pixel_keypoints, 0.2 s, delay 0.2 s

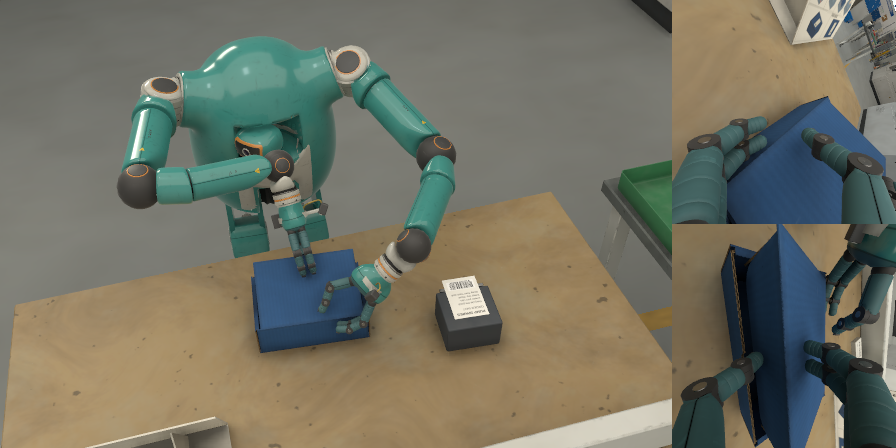R -66 95 1657, 26 95 14, 8 12 -99, 44, tips 0 -31 145, 12 29 146, -12 30 146. L -5 199 1581, -71 65 26, -70 -70 -14, 38, tips 0 28 145, 12 -27 146, -12 -27 146. Base. Camera 2180, -5 -72 -69

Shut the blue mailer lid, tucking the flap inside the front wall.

R457491498469558506471570511t500500500i500500500m500500500 L537583500488624500505648500t500500500i500500500m500501500 B500500500
